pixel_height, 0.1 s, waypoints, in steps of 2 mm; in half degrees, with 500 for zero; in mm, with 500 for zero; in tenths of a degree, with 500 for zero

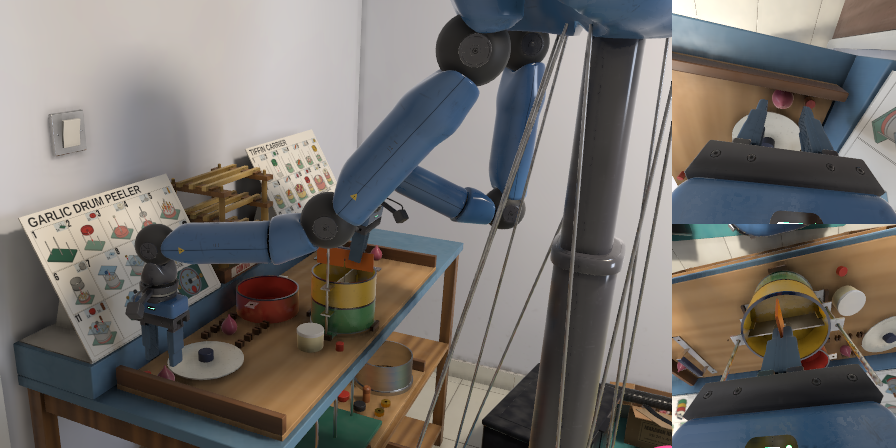R 61 517 1407, -16 98 7, -42 0 -91, 2. L -313 620 1112, 1 100 0, -91 1 42, 45. Base. Camera 1480, 1 30 95, 100 -3 0

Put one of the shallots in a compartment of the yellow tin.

R355257479497501495498 L167366415 B500500500
